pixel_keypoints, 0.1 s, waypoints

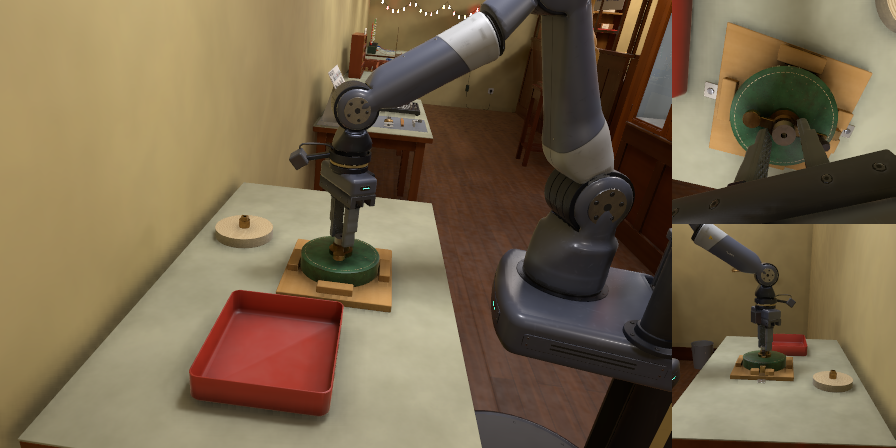R 11 18 831, -8 91 41, -47 -40 79, 33. Base. Camera 440, 8 -91 -41

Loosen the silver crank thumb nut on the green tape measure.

R511417500512524500498505499 B500500500
